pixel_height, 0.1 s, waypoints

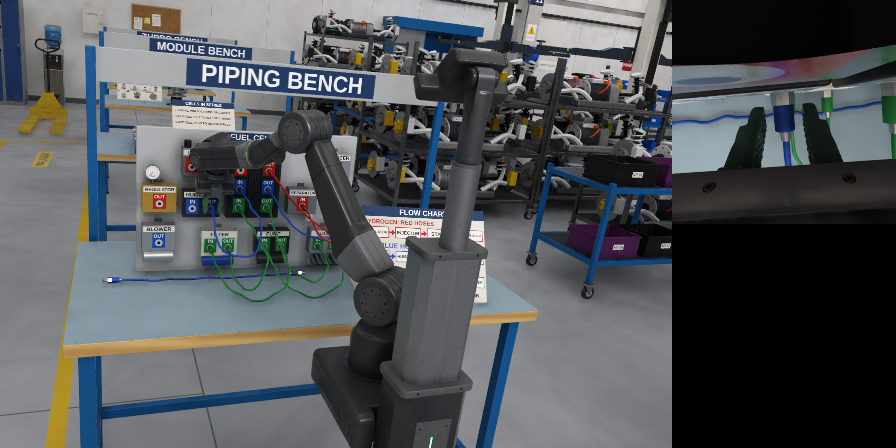R -327 525 1725, -13 92 36, 94 0 33, 30. Base. Camera 753, 3 30 95, 99 -11 0

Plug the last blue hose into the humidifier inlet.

R209202247500500500500 B500500500
